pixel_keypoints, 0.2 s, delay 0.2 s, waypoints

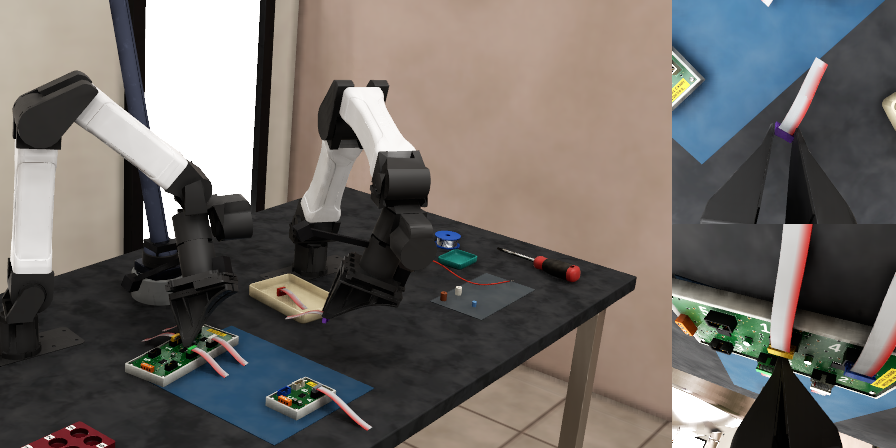R -235 181 1673, 20 96 -19, 30 12 95, 0. L -12 134 1674, -37 87 33, 2 -34 94, 17. Camera 779, 7 -94 -34

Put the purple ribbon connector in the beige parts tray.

R324564483346674498352670497 L530500548506588547502598553
